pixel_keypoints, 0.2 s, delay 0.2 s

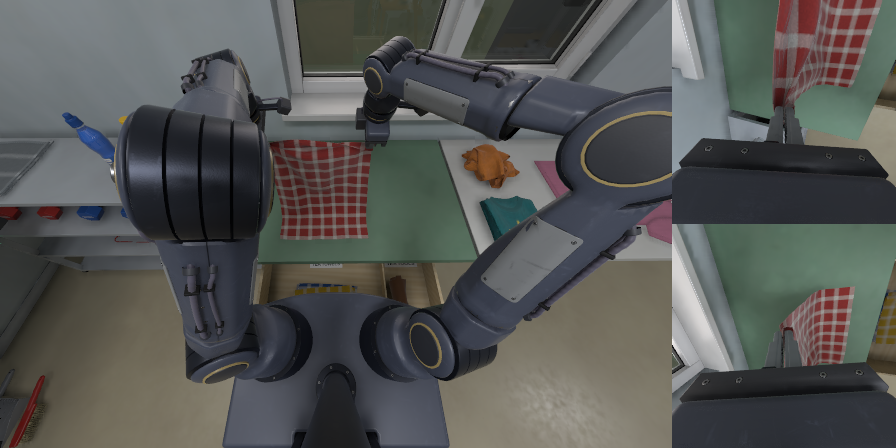R 89 -216 592, 0 19 98, 0 98 -19, 2. L -191 -209 604, 1 19 98, 0 98 -19, 2. Base. Head 0 60. Camera 1481, 0 -50 -87

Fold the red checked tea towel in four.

R537338598530376578531384580 L419345597433389579434382577 B500500500
